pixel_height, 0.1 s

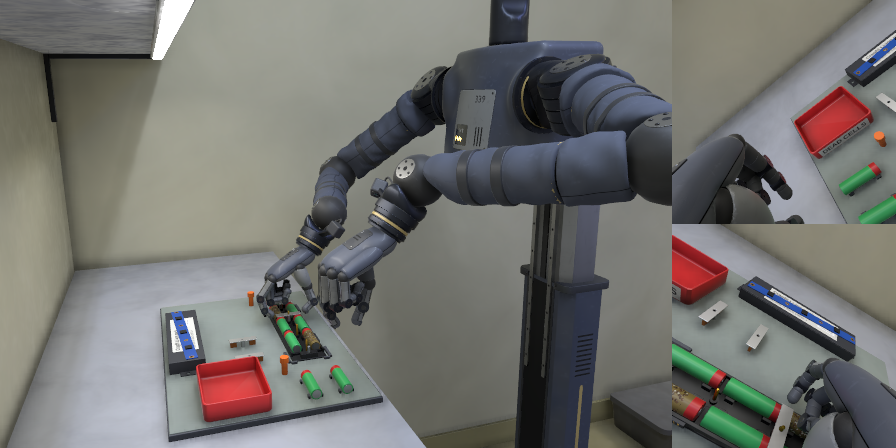R -101 444 1080, 6 98 -16, -95 1 -31, 37, tips 15 11 113, 15 82 114, 6 44 75, -10 41 66, -22 39 59. L 10 323 772, 0 100 0, 95 0 31, 7, tips 15 -31 124, 16 -62 125, 6 -43 74, -10 -40 66, -21 -39 60. Base. Camera 477, 0 23 97, 100 1 0

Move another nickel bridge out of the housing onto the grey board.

R288316029500500500501t500499501m500500500r500500500l500500500 L345317154t500500500i500500500m500500500r500500500l500500500 B500500500
